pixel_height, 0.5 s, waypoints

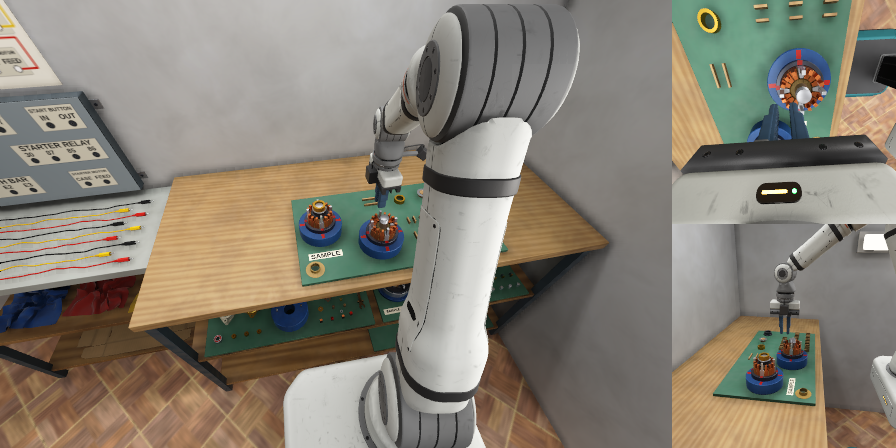R 121 521 554, 0 100 0, 22 0 -98, 15. Base. Camera 680, 0 74 67, 100 0 0

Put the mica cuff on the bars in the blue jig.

R329242094499430501500 B500500500
